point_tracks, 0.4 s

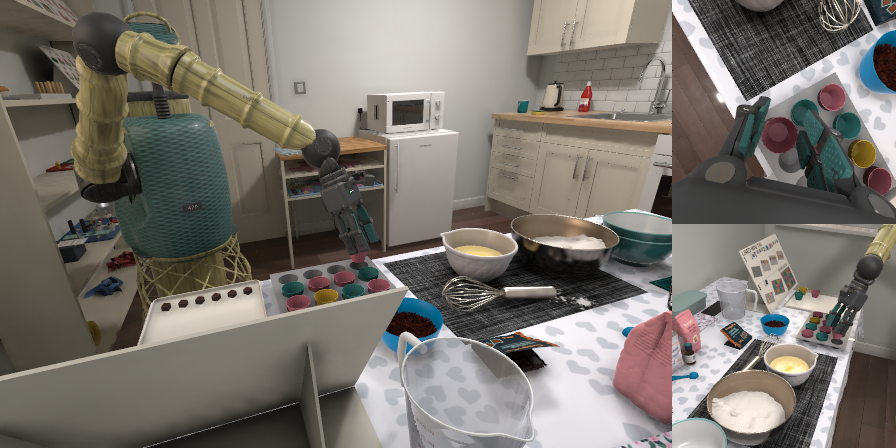R 61 40 805, 41 90 14, -46 34 -82, 46. Base. Camera 424, -5 -93 -37
0: (340.2, 193.1, 0.788)
1: (366.6, 234.7, 0.832)
2: (355.2, 245.5, 0.779)
base: (0.000, 0.000, 0.000)

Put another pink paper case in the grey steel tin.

0: (340.5, 193.5, 0.790)
1: (366.7, 235.0, 0.834)
2: (355.8, 245.6, 0.782)
